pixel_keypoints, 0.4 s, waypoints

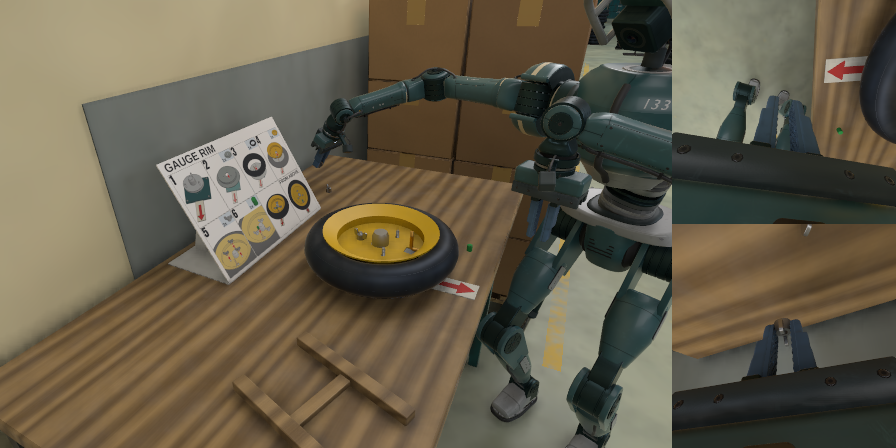R -58 -207 1454, -36 64 68, -61 39 -69, 16. L 370 14 791, 2 87 49, -71 -33 62, 14. Base. Camera 584, -2 -88 -48

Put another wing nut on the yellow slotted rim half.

R513331398496380391495383395 L715419500
